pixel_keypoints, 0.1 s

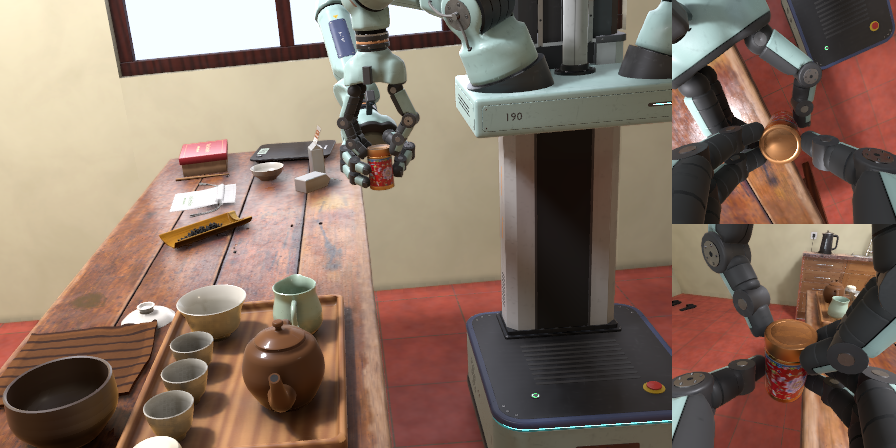R 87 -101 1406, 15 66 -74, -99 13 -9, 38, tips 0 -28 175, 15 31 178, -15 32 178. L 82 -146 1383, 9 94 34, 93 4 -37, 36, tips 0 28 176, 15 -30 178, -15 -30 178. Camera 507, -9 -94 -34

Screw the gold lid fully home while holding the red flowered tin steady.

R533365500555417500534421500t500528489i500474492m500474492 L537285499551384497534380502t500471488i500523493m500524492
